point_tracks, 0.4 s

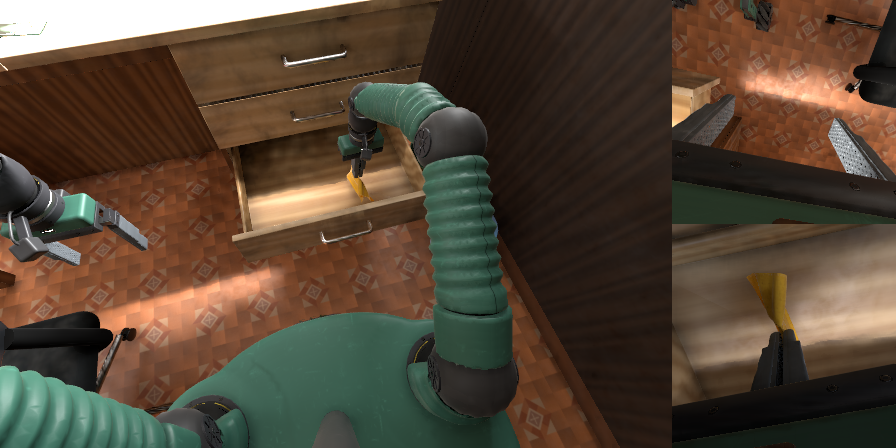R 63 -152 914, -1 46 89, -95 27 -14, 3. L -425 48 579, 0 45 89, -97 22 -11, 110. Base. Head -14 63. Camera 1313, 0 -45 -89
0: (359.6, 143.2, 0.807)
1: (360.1, 170.2, 0.916)
2: (352.9, 172.1, 0.912)
10: (54.4, 219.0, 0.472)
11: (69.1, 257.3, 0.572)
12: (142.6, 241.1, 0.586)
base: (0.000, 0.000, 0.000)
head: (-0.252, 1.099)

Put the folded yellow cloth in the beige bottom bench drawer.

0: (352.3, 148.4, 0.815)
1: (359.2, 172.5, 0.924)
2: (351.5, 175.1, 0.923)
10: (54.4, 219.2, 0.472)
11: (69.0, 257.3, 0.572)
12: (142.6, 241.1, 0.586)
head: (-0.254, 1.099)
